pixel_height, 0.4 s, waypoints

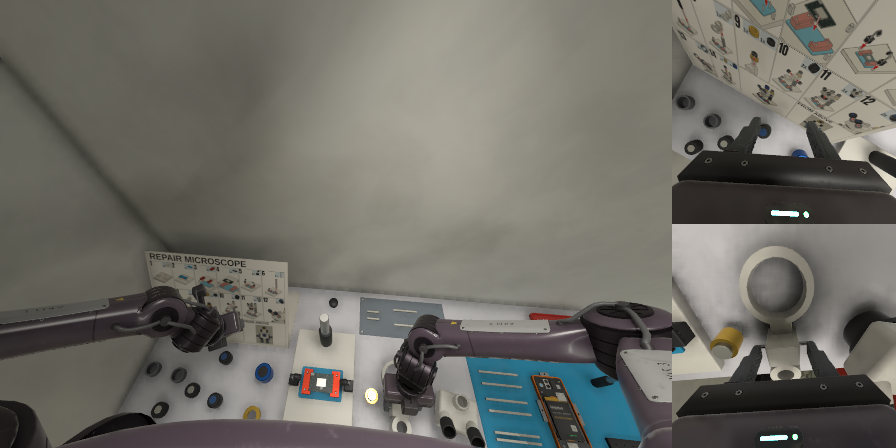R 169 793 74, -2 97 -25, 100 0 -10, 64. L -296 681 233, -12 94 32, 94 1 34, 66. Base. Head 5 48. Camera 837, 0 74 67, 100 0 0

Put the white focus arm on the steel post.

R400406045500500500440 L226328156 B500500500
